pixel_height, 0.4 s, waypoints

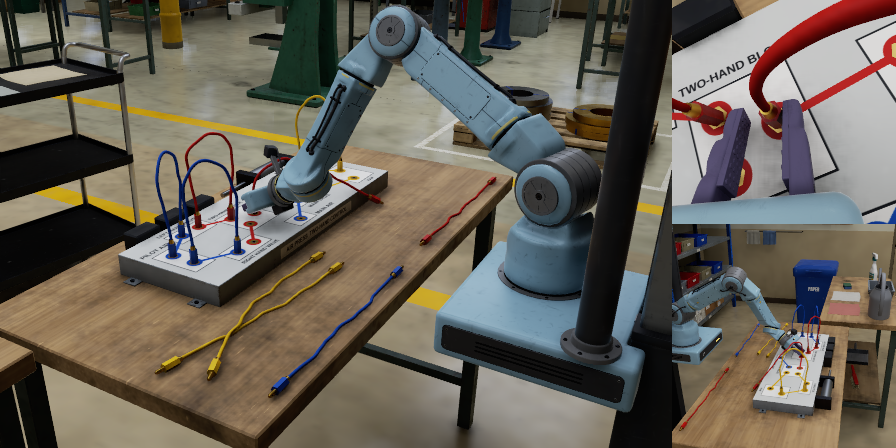R -167 614 1455, -59 54 60, 71 0 70, 26. Base. Camera 685, 0 42 91, 100 -1 0

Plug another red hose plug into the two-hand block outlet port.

R261196086500499499499 B500500500
